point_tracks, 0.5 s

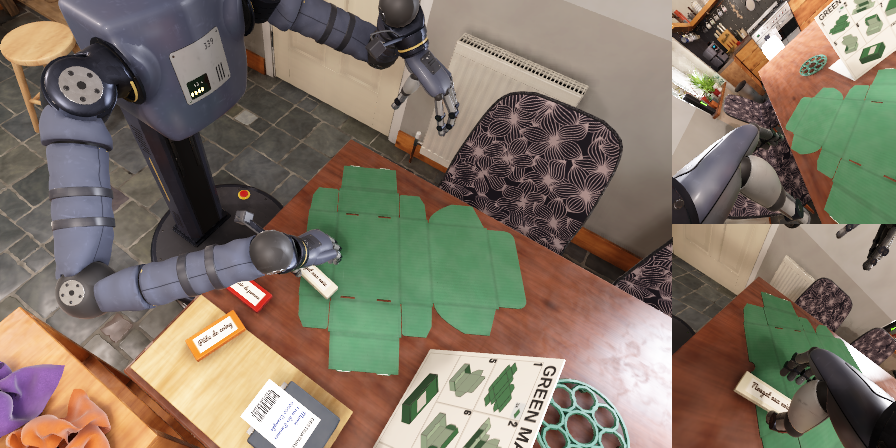R -56 82 896, -6 54 84, 70 -58 42, 54, tips 15 13 125, 21 81 125, 4 82 125, -12 83 122, -27 84 109. L 177 -227 881, -6 54 84, -81 -52 28, 96, tips 15 12 123, 21 -106 124, 4 -106 125, -13 -107 122, -28 -104 102. Base. Camera 1612, 6 -54 -84
0: (309.6, 232.2, 0.796)
1: (296.4, 271.8, 0.881)
2: (321.2, 250.9, 0.912)
3: (0.015, 0.013, 0.125)
4: (0.021, 0.081, 0.125)
5: (0.004, 0.082, 0.125)
6: (-0.012, 0.083, 0.122)
7: (-0.027, 0.084, 0.109)
10: (433.3, 67.7, 0.780)
11: (395.4, 103.8, 0.897)
12: (442.5, 128.5, 0.865)
13: (0.015, 0.012, 0.123)
14: (0.021, -0.106, 0.124)
15: (0.004, -0.106, 0.125)
16: (-0.013, -0.107, 0.122)
17: (-0.028, -0.104, 0.102)
base: (0.000, 0.000, 0.000)

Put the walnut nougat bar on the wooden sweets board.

0: (301.6, 229.9, 0.817)
1: (289.3, 269.4, 0.901)
2: (314.1, 247.9, 0.934)
3: (0.015, 0.011, 0.125)
4: (0.021, 0.082, 0.125)
7: (-0.027, 0.085, 0.109)
10: (433.2, 67.6, 0.780)
11: (395.3, 103.8, 0.897)
12: (442.5, 128.5, 0.865)
